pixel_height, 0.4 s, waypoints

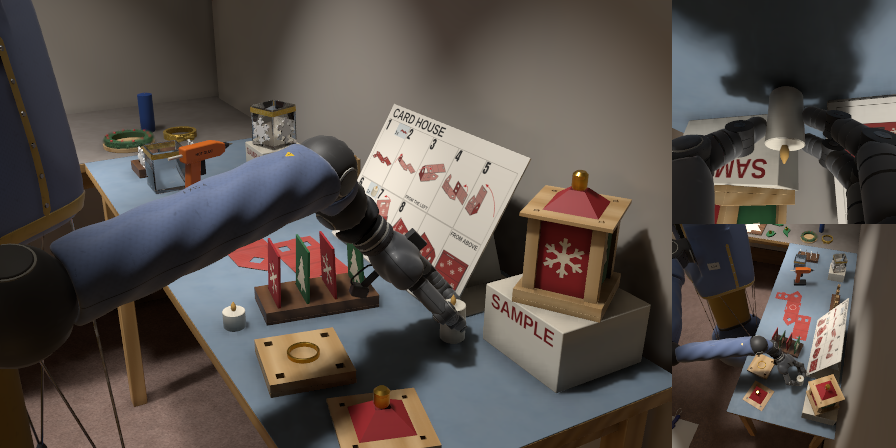R 172 589 1034, 65 75 13, -20 0 98, 33, tips 0 -28 176, 15 27 178, -15 28 177. Base. Camera 644, 0 39 92, 100 1 0

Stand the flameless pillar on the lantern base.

R422303083500496500485t500509498i500494499m500493499
